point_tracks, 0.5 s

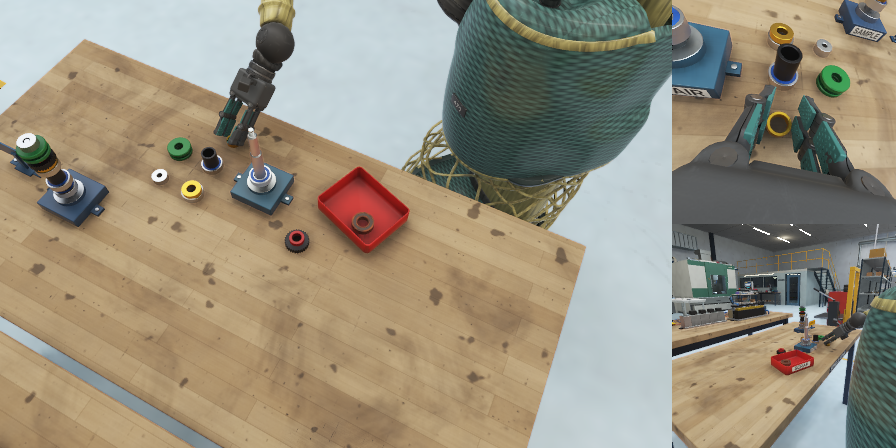R -249 -215 1181, -49 83 26, -78 -55 29, 33. Camera 966, 1 -49 -87
0: (252.5, 86.6, 1.150)
1: (238.2, 138.0, 1.174)
2: (222.1, 127.0, 1.189)

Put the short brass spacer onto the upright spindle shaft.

0: (248.3, 61.6, 1.083)
1: (231.7, 115.6, 1.108)
2: (217.7, 106.3, 1.120)
